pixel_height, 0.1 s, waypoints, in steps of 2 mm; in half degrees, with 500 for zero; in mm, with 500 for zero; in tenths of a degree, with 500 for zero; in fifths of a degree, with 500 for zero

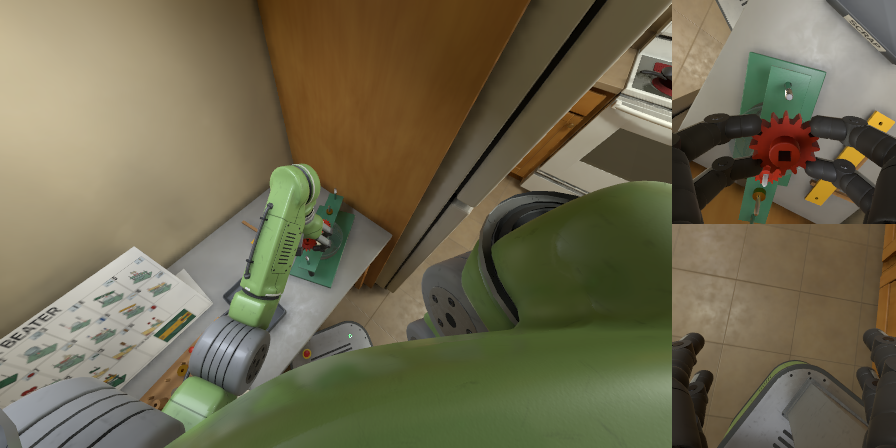R 313 1095 -167, 37 88 -29, -49 -8 -87, 126, tips 18 -74 147, 18 74 147, -18 74 147, -18 -74 147. L -80 586 272, -1 100 -1, -100 -1 10, 33, tips 18 25 130, 18 -23 129, -18 -24 129, -18 24 129. Base. Head -20 60. Camera 1661, 0 87 50, 100 0 0

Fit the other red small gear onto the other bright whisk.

R416402283501500500500i500500500m500500500r500500500 L316225534501515500485t500490496i500516493m500516493r500484493 B500501500 E502498
